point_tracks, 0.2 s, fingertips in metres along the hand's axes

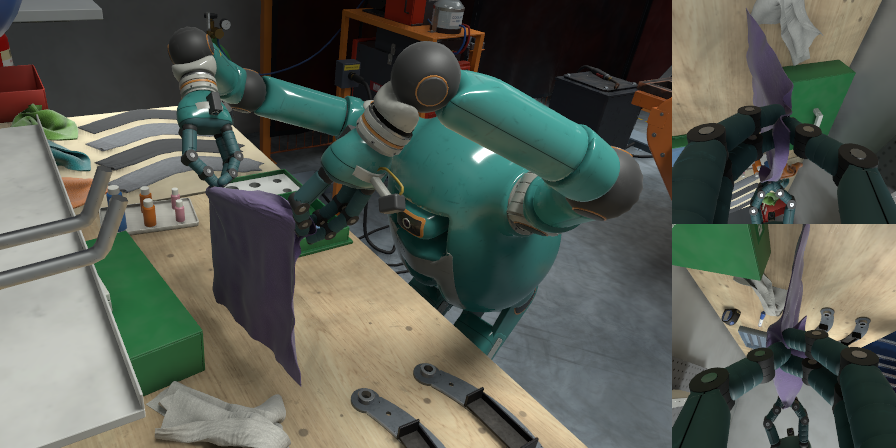R -188 -66 880, 22 95 -21, 74 -2 67, 0, tips 0 -3 142, 12 6 145, -12 3 144. L -37 4 700, -56 67 49, -71 -7 -70, 0, tips 0 4 143, 12 -7 145, -12 -7 146. Base. Camera 654, 7 -86 -51
0: (202.2, 111.2, 0.905)
1: (209.9, 180.5, 0.873)
2: (221.1, 180.8, 0.886)
3 thumb: (0.000, -0.003, 0.142)
4 index: (0.012, 0.006, 0.145)
5 middle: (-0.012, 0.003, 0.144)
10: (361.2, 156.1, 0.642)
11: (299.6, 225.6, 0.693)
12: (311.5, 226.7, 0.707)
13 thumb: (0.000, 0.004, 0.143)
14 index: (0.012, -0.007, 0.145)
15 middle: (-0.012, -0.007, 0.146)
base: (0.000, 0.000, 0.000)

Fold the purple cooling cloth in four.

0: (196.1, 122.5, 0.903)
1: (202.3, 192.8, 0.872)
2: (213.6, 193.1, 0.886)
3 thumb: (0.000, 0.001, 0.140)
4 index: (0.012, -0.001, 0.142)
5 middle: (-0.012, -0.001, 0.142)
10: (351.4, 169.4, 0.641)
11: (290.8, 239.5, 0.690)
12: (303.0, 240.5, 0.705)
13 thumb: (0.000, -0.003, 0.140)
14 index: (0.012, 0.000, 0.142)
15 middle: (-0.012, 0.001, 0.142)
